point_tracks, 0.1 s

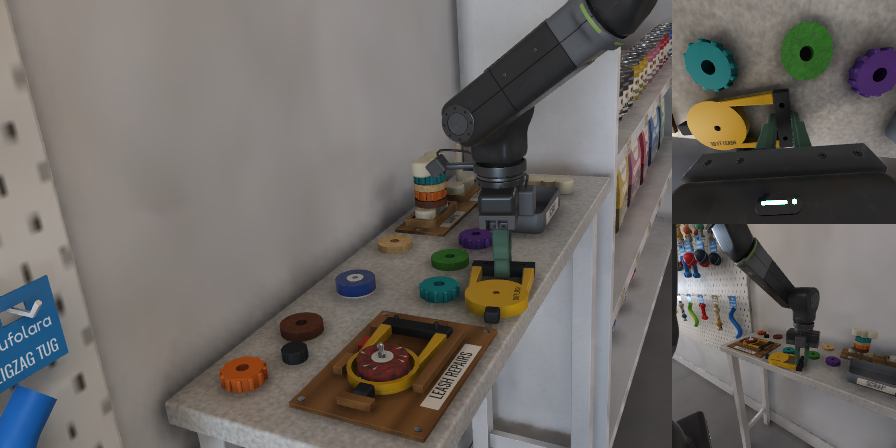R 236 57 957, 11 94 33, 32 -35 88, 19. Base. Camera 416, -11 -94 -34
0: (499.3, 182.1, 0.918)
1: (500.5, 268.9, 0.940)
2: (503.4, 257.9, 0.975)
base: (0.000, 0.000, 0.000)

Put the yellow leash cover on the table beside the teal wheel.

0: (498.8, 182.6, 0.918)
1: (498.4, 275.4, 0.922)
2: (504.1, 253.1, 0.992)
